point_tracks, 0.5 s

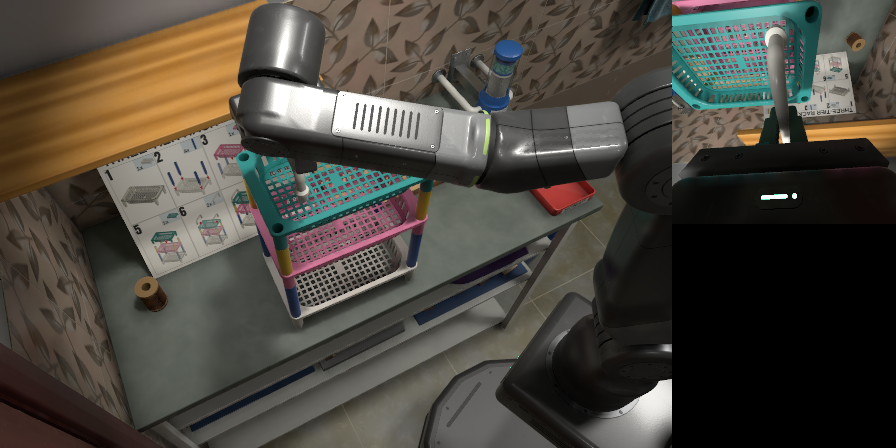R -82 -123 727, -13 19 97, -91 37 -20, 12. Camera 1000, -2 -55 -83
0: (278.9, 98.1, 0.611)
1: (286.9, 130.9, 0.730)
2: (265.6, 138.6, 0.724)

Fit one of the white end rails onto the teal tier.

0: (274.2, 102.0, 0.612)
1: (278.8, 135.4, 0.730)
2: (265.4, 140.2, 0.726)
